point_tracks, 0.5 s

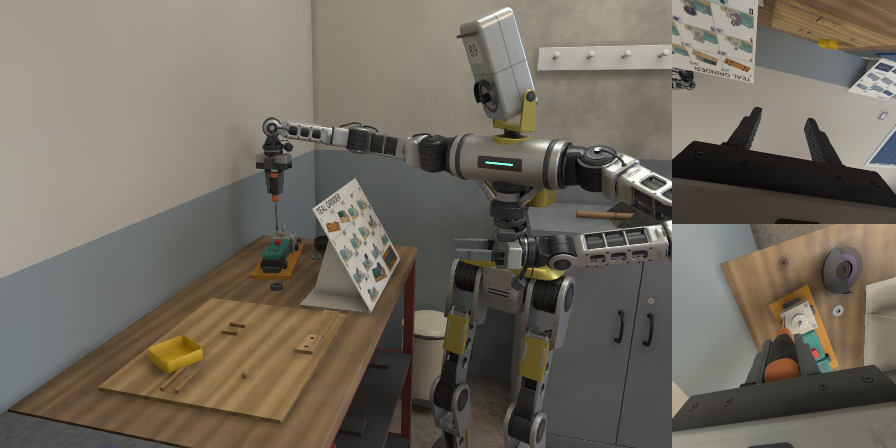R -204 -115 1788, 2 96 28, 95 8 -31, 29. L 270 54 1163, -99 -4 16, -16 27 -95, 60. Base. Camera 584, -1 -96 -27
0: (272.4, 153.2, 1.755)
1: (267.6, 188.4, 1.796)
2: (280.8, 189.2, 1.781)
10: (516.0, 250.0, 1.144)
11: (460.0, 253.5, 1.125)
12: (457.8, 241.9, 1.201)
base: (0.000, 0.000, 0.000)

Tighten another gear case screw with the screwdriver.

0: (273.1, 153.4, 1.755)
1: (269.7, 189.9, 1.774)
2: (278.5, 188.1, 1.802)
10: (515.9, 250.1, 1.144)
11: (459.7, 253.6, 1.125)
12: (457.6, 242.0, 1.201)
